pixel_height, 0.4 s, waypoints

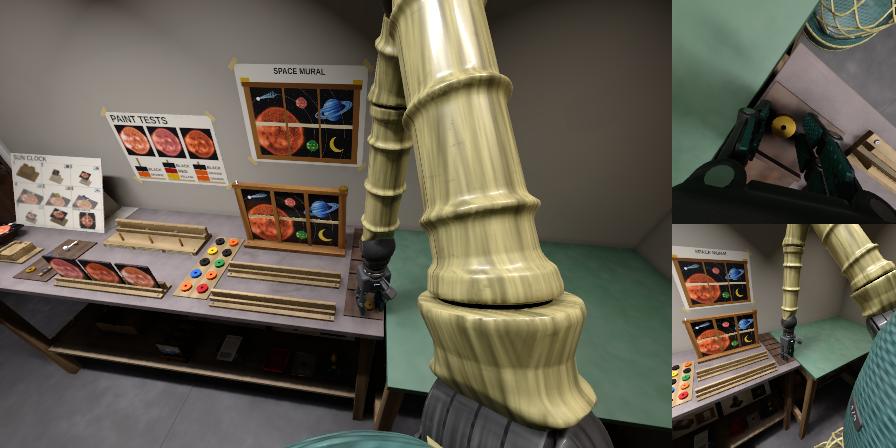R 101 654 476, 0 100 0, -98 0 -22, 44. Base. Head -38 37. Camera 661, 0 60 80, 100 0 0

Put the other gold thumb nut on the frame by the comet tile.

R369302007500500500456 B500500500
